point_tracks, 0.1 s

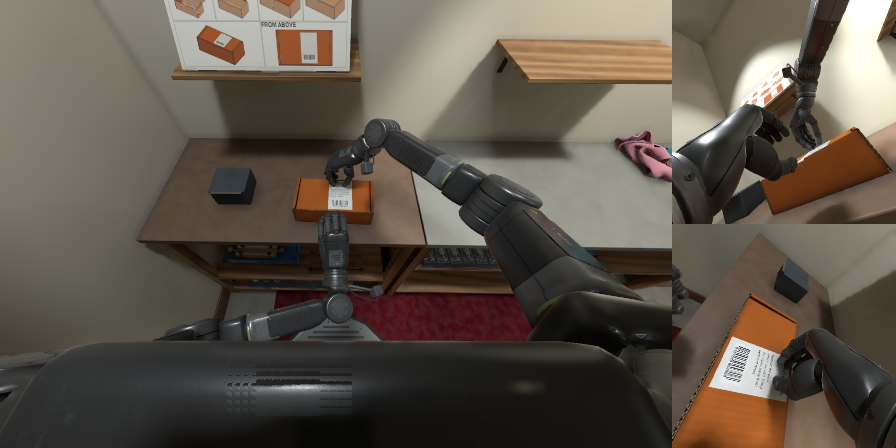R 11 -133 731, 0 52 85, -97 -21 13, 18, tips 15 30 124, 21 63 125, 4 64 126, -12 64 122, -28 66 110. L 9 -2 633, -4 -63 78, 1 78 63, 35, tips 15 -22 124, 21 -72 125, 4 -71 125, -13 -73 122, -28 -74 109. Base. Head 0 58. Camera 1410, 0 -51 -86
0: (339.0, 153.4, 0.628)
1: (344.1, 183.3, 0.729)
2: (332.8, 181.1, 0.733)
3: (0.015, 0.030, 0.124)
4: (0.021, 0.063, 0.125)
5: (0.004, 0.064, 0.126)
6: (-0.012, 0.064, 0.122)
7: (-0.028, 0.066, 0.110)
10: (340.3, 253.6, 0.540)
11: (338.0, 229.7, 0.651)
12: (338.0, 214.6, 0.616)
13: (0.015, -0.022, 0.124)
14: (0.021, -0.072, 0.125)
15: (0.004, -0.071, 0.125)
16: (-0.013, -0.073, 0.122)
17: (-0.028, -0.074, 0.109)
base: (0.000, 0.000, 0.000)
head: (0.000, 1.013)

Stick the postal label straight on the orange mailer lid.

0: (338.9, 155.4, 0.633)
1: (344.0, 184.8, 0.734)
2: (332.9, 182.6, 0.739)
5: (0.004, 0.063, 0.125)
6: (-0.013, 0.064, 0.122)
10: (340.5, 253.9, 0.539)
11: (338.2, 230.0, 0.650)
12: (338.1, 214.8, 0.615)
13: (0.015, -0.021, 0.124)
14: (0.021, -0.071, 0.125)
16: (-0.013, -0.072, 0.122)
